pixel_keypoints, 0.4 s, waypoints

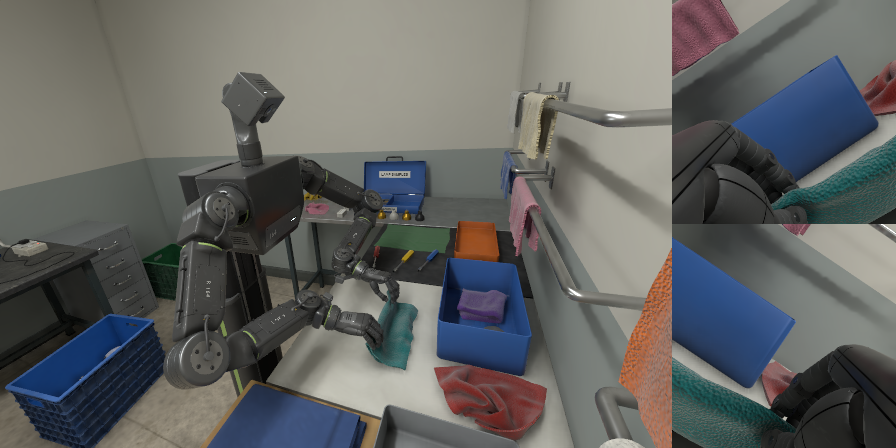R 106 300 814, 61 74 29, 75 -41 -52, 1, tips 14 33 104, 19 47 105, 3 47 105, -10 47 101, -23 43 92. L 168 236 955, 46 89 -4, -75 41 52, 2, tips 13 -33 103, 18 -48 105, 4 -49 105, -10 -50 101, -23 -47 92. Base. Camera 1447, -9 -92 -38

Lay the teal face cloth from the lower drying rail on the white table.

R499629534524674525528672530t501514494i499491497m500496498r500500500l500500500 L523569524540619521543617526t501487494i499510496m500505498r499499500l500500500 B500500500
